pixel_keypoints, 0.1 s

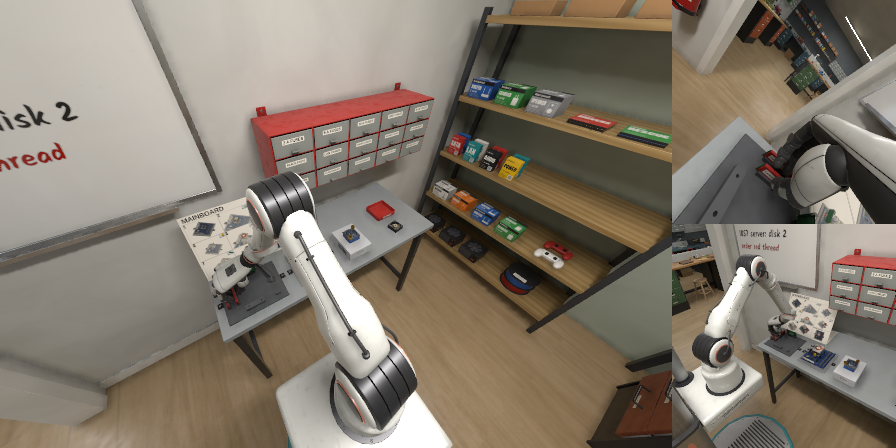R -408 279 900, -21 61 77, -84 29 -46, 14, tips 22 49 177, 34 84 178, 9 84 178, -14 57 94, -31 56 85. Base. Camera 880, 0 -72 -70

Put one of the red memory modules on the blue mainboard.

R395587511405600513393608507t500500500i500500500m500500500r500500500l500500500 B500500500
